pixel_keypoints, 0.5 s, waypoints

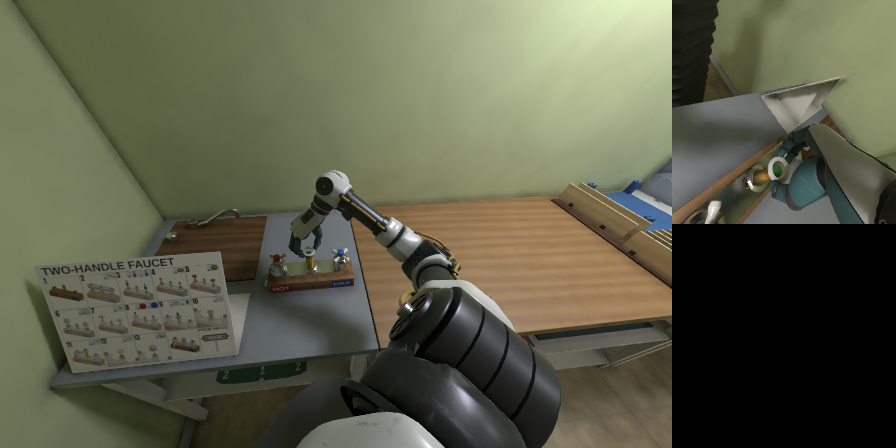R -86 80 698, 0 74 68, -86 34 -38, 30, tips 15 24 124, 24 70 125, 7 69 125, -10 43 56, -22 41 51. Base. Head -48 42. Camera 689, 0 -74 -67

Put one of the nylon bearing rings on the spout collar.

R468497509477536504466542512t501507499i499496500m500497499r500499500l500500501 B500500500 E501500
